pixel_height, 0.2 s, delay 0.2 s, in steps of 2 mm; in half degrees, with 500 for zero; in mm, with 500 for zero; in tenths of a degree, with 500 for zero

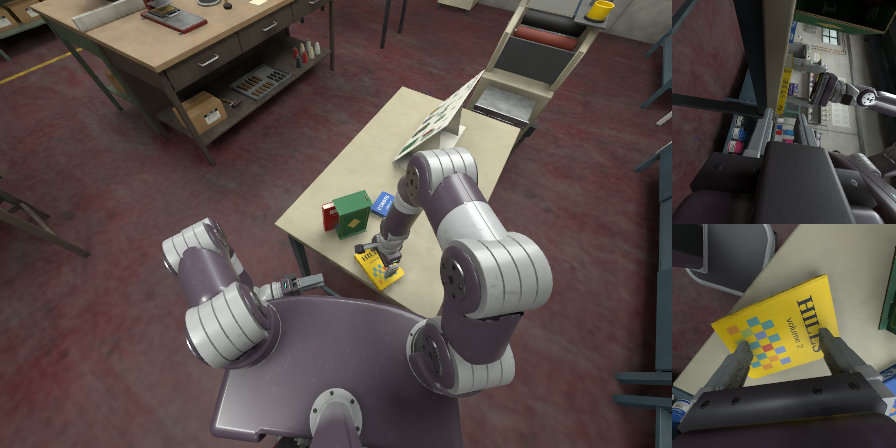R 154 795 326, 0 100 0, -37 0 93, 93. L -54 816 266, 96 0 28, 1 -100 -1, 32. Base. Camera 1627, 0 86 51, 100 0 0

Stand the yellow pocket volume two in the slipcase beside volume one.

R366263412500468501501 L319279405500500500500 B500500500
